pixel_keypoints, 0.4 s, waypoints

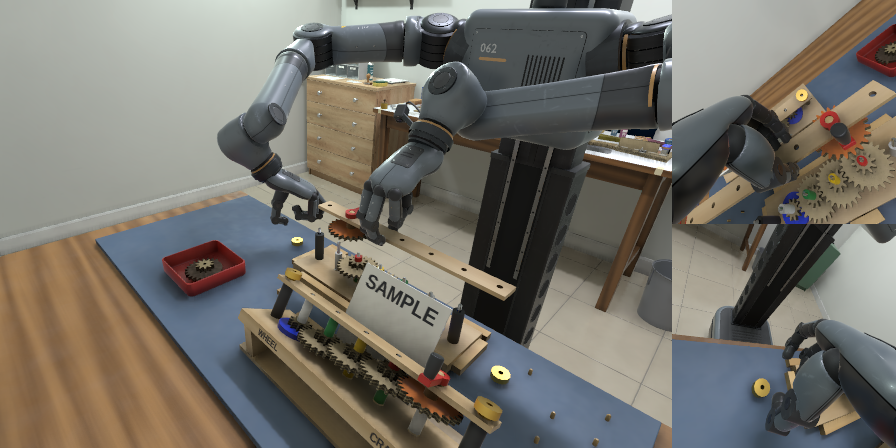R -80 1 859, -2 90 44, 99 -5 13, 28, tips 17 16 108, 27 77 109, 6 44 75, -13 40 67. L 76 8 611, -3 89 46, 74 -29 61, 24, tips 17 -27 123, 25 -68 124, 6 -68 124, -14 -43 56. Camera 1260, 3 -89 -45

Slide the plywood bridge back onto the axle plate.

R459423512449503509472499515t500500500i500500500m500500500r500500500 L536415613537511595525519612t502476492i500511498m499511496r500500500
